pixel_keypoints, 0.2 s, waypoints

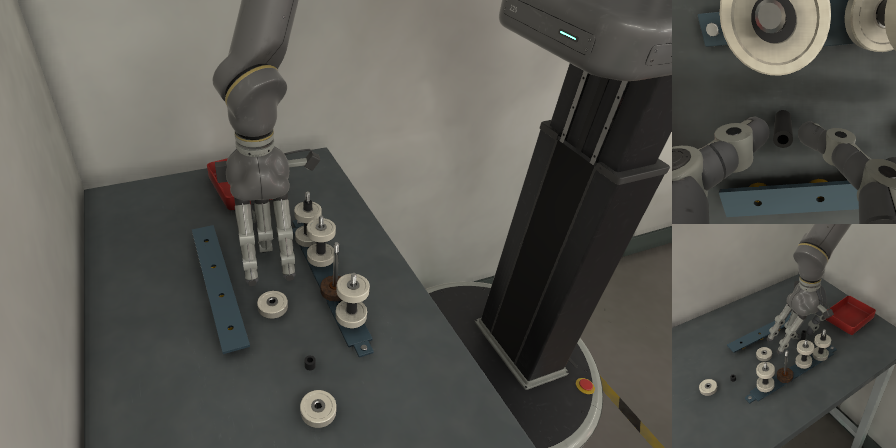R -130 16 903, -3 77 63, 22 62 -75, 24, tips 0 -25 176, 30 103 173, 0 22 177, -30 102 173. Base. Camera 629, 2 -77 -63

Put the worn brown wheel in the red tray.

R421408480423476495428516467t500484500i500515490m500517501r500514491 B501500500
